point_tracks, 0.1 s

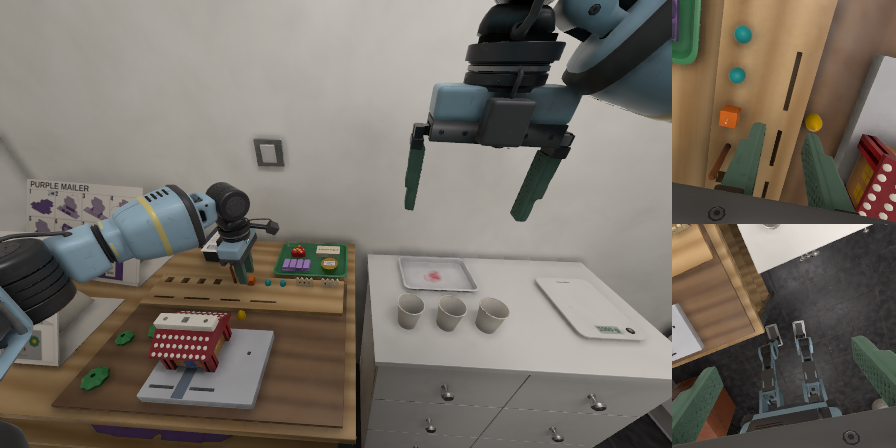R 149 -24 292, 0 84 54, 98 12 -18, 110. L -230 128 642, 0 85 53, -6 53 -84, 32. Base. Camera 579, 0 -84 -54
0: (499.9, 84.9, 0.226)
1: (405.8, 196.7, 0.303)
2: (524.9, 207.9, 0.280)
10: (235.5, 234.4, 0.578)
11: (241.8, 280.1, 0.620)
12: (249.1, 265.9, 0.664)
base: (0.000, 0.000, 0.000)

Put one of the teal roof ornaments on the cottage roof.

0: (500.0, 85.1, 0.227)
1: (405.8, 196.7, 0.303)
2: (524.9, 208.0, 0.280)
10: (249.9, 234.0, 0.623)
11: (254.9, 276.4, 0.666)
12: (260.9, 263.3, 0.709)
